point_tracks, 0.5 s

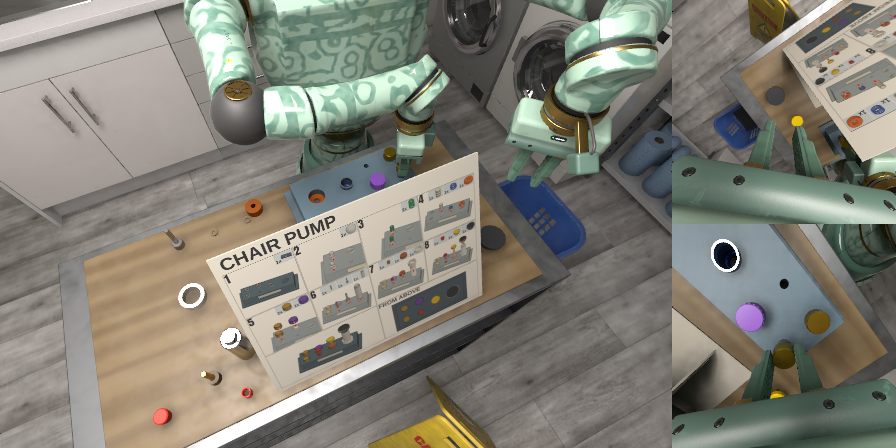R 143 -127 790, 2 48 88, 10 -87 48, 27. L 293 -76 574, 2 49 87, -93 -30 19, 24. Base. Camera 729, -3 -48 -87
0: (410.9, 122.8, 0.685)
1: (402.1, 172.2, 0.779)
2: (402.3, 154.7, 0.801)
10: (564.7, 116.8, 0.469)
11: (510.1, 169.9, 0.578)
12: (539.2, 177.7, 0.570)
base: (0.000, 0.000, 0.000)

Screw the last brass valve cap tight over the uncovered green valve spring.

0: (410.3, 123.9, 0.688)
1: (401.7, 172.0, 0.783)
2: (402.0, 156.6, 0.803)
10: (564.6, 116.6, 0.469)
11: (510.1, 169.8, 0.578)
12: (539.1, 177.6, 0.570)
